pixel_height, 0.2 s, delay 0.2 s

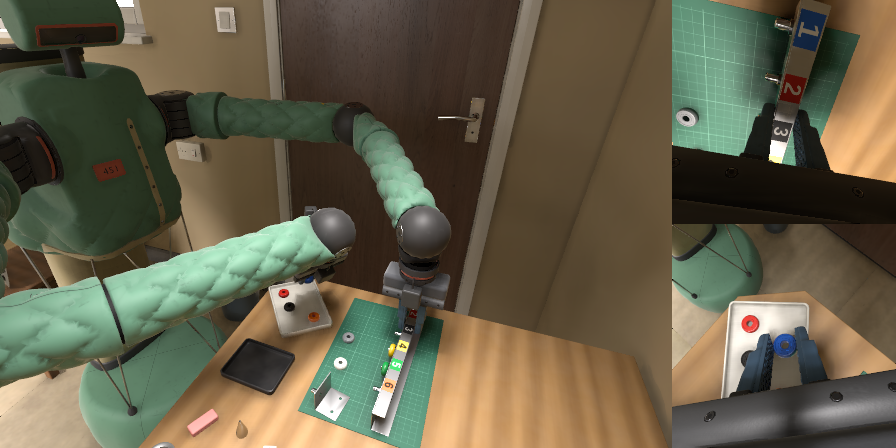R -59 513 665, -25 83 50, 85 -6 52, 24. L 147 535 543, 0 100 0, 92 0 -39, 21. Camera 580, 0 50 87, 100 0 0

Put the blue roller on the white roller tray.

R303287034515508517476 L409327035500499500480
